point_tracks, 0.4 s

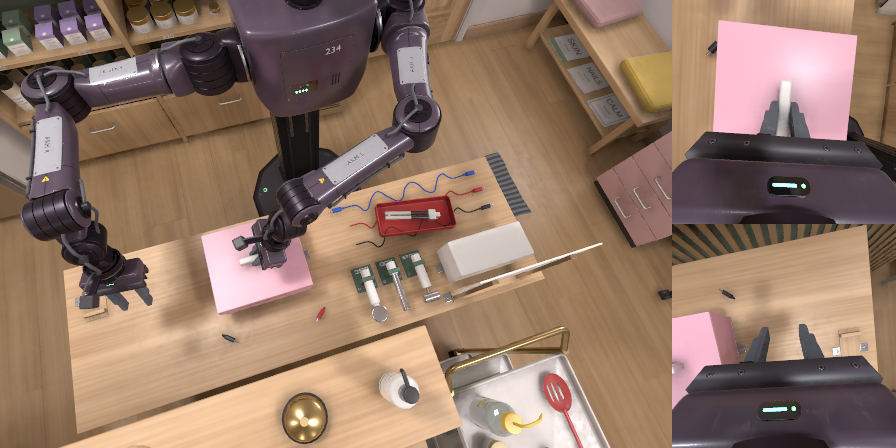R -450 175 826, 4 67 74, -97 19 -12, 42. L -204 86 932, -49 42 77, -31 -91 30, 16. Base. Camera 1035, 5 -33 -94
0: (108.5, 269.8, 0.738)
1: (149.3, 297.8, 0.830)
2: (120.7, 303.7, 0.823)
10: (271.5, 238.8, 0.840)
11: (253.1, 250.3, 0.938)
12: (256.5, 263.5, 0.927)
base: (0.000, 0.000, 0.000)

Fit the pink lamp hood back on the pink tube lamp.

10: (271.4, 238.7, 0.840)
11: (251.7, 245.0, 0.942)
12: (257.8, 268.8, 0.923)
